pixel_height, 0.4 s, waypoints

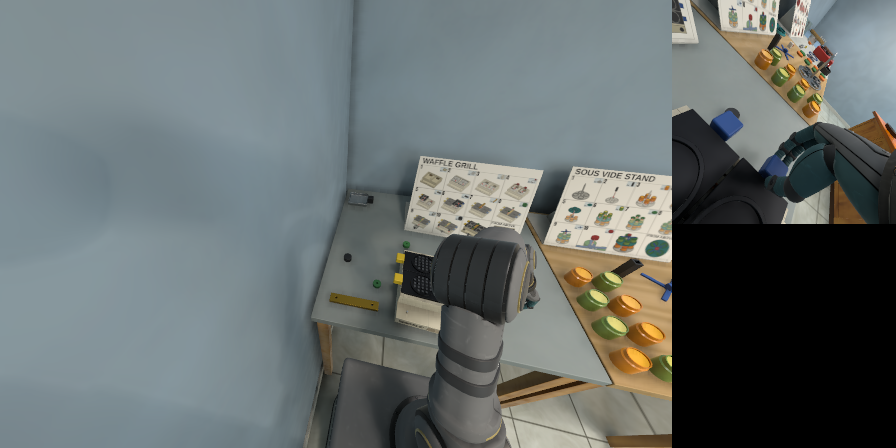R 477 595 281, -9 100 4, 96 9 -26, 20, tips 13 22 104, 20 55 105, 5 55 105. Base. Camera 694, 0 71 70, 100 0 0

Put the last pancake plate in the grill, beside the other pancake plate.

R512299116501500504485t501523492i499491497m500491497
